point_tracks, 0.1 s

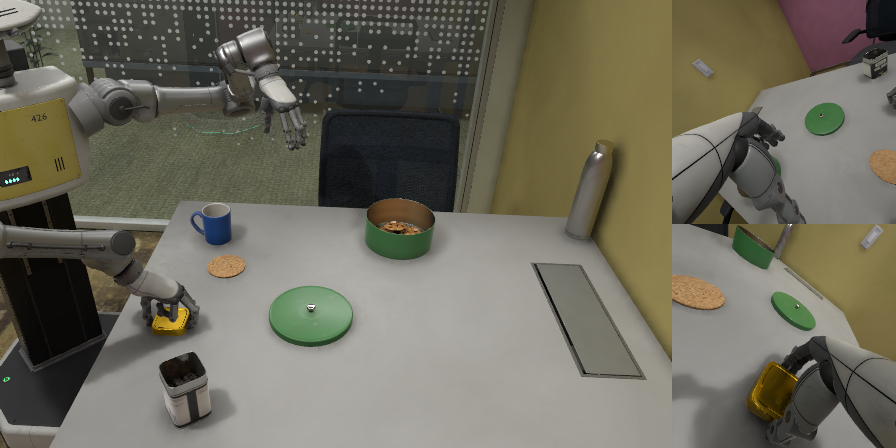R -381 220 1289, -1 84 54, 100 2 -1, 76, tips 11 5 134, 26 97 135, 7 97 135, -10 44 63. L -147 -225 1441, -4 84 53, -68 -41 60, 104, tips 9 10 133, 25 -112 135, 7 -113 135, -11 -113 131. Camera 906, 3 -84 -53
0: (161.8, 277.4, 1.224)
1: (148.9, 318.2, 1.289)
2: (190.6, 319.2, 1.288)
3: (0.011, 0.005, 0.134)
4: (0.026, 0.097, 0.135)
5: (0.007, 0.097, 0.135)
6: (-0.010, 0.044, 0.063)
10: (276.8, 90.5, 1.377)
11: (263.2, 128.3, 1.478)
12: (293.1, 143.6, 1.404)
13: (0.009, 0.010, 0.133)
14: (0.025, -0.112, 0.135)
15: (0.007, -0.113, 0.135)
16: (-0.011, -0.113, 0.131)

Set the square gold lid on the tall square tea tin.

0: (159.6, 268.4, 1.206)
1: (150.0, 310.1, 1.272)
2: (185.5, 311.4, 1.270)
3: (0.012, 0.027, 0.133)
4: (0.025, 0.088, 0.136)
5: (0.007, 0.085, 0.134)
6: (-0.010, 0.045, 0.061)
10: (276.7, 90.4, 1.377)
11: (263.1, 128.3, 1.478)
12: (293.1, 143.4, 1.404)
